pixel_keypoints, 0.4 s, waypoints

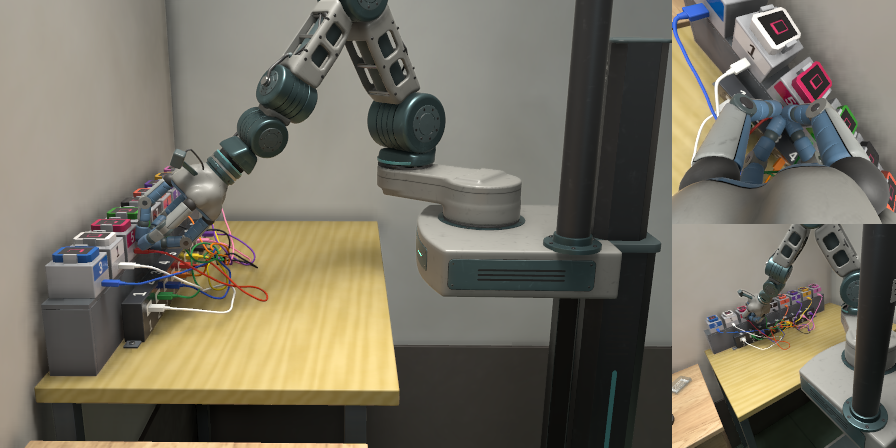R -314 24 1175, -73 68 -3, -22 -20 96, 10, tips 0 -17 157, 8 0 155, 0 12 157, -8 0 155. Base. Camera 479, 0 -96 -27

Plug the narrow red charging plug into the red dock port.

R366445488316528491314511502t500494500i517500502m500511500r485500503 B500500500
